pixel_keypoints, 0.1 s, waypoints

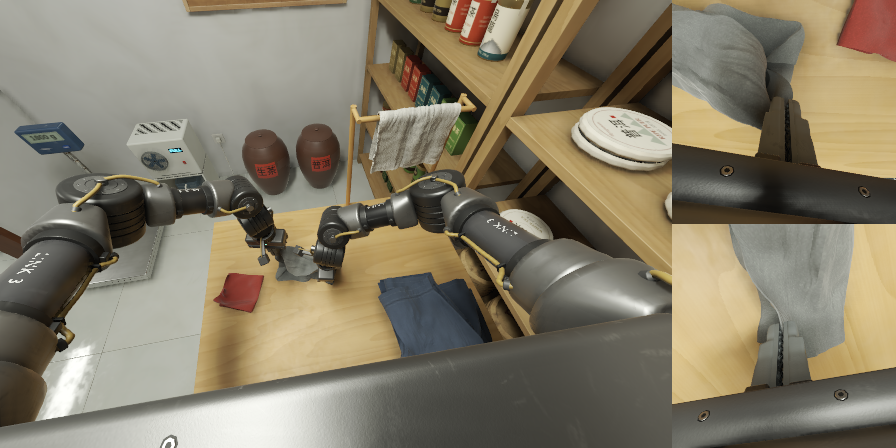R -38 149 815, -10 38 92, 3 -92 38, 2. L -200 91 810, 3 51 86, -100 -5 7, 2. Base. Head -9 54. Camera 1624, 0 -58 -81

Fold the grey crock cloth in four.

R491545493489567490490553496 L428514500434539500444540499 B500500500 E499500
